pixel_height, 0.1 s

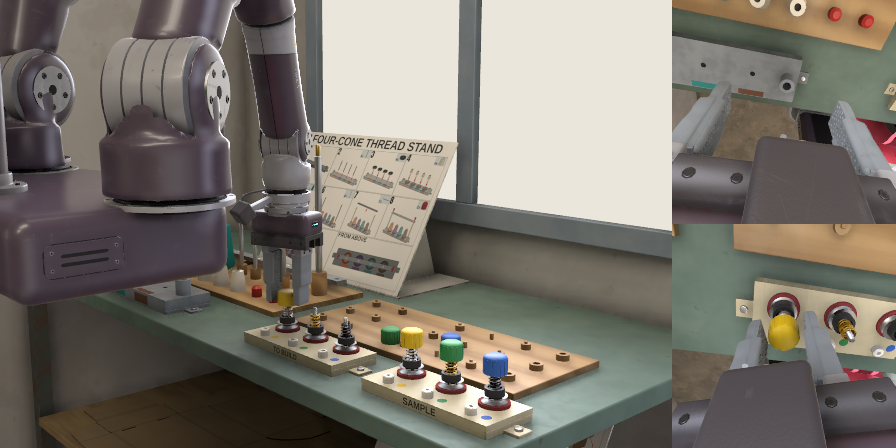R -73 315 1224, 0 100 0, 86 0 -50, 36. L -232 195 1446, 0 100 0, 65 0 -76, 94. Base. Camera 385, 0 17 99, 100 1 0

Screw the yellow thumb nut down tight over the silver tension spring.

R286293070500441500500 L199192190500500500500 B500500500
